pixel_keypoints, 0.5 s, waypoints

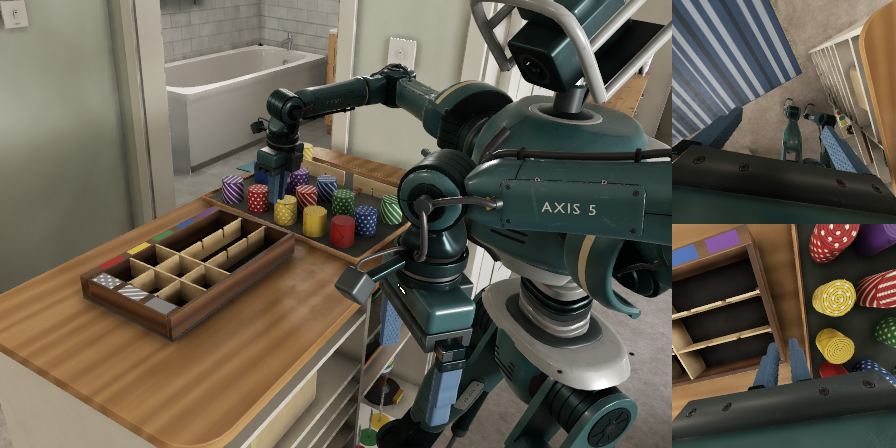R -133 -64 1264, -14 85 51, 53 -37 77, 15. L 80 154 594, -6 88 46, -31 -46 83, 110. Base. Camera 659, 6 -88 -46

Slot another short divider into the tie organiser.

R504357600495429595504423593 L589573500 B500500500
